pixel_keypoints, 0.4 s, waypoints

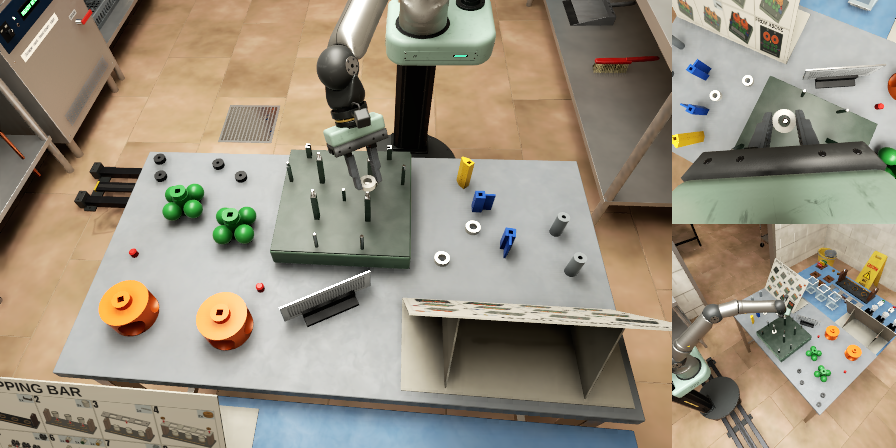R 63 -90 926, 27 86 43, -91 38 -18, 32. Base. Camera 912, -7 -57 -82

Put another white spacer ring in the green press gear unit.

R516381555539454551522465554
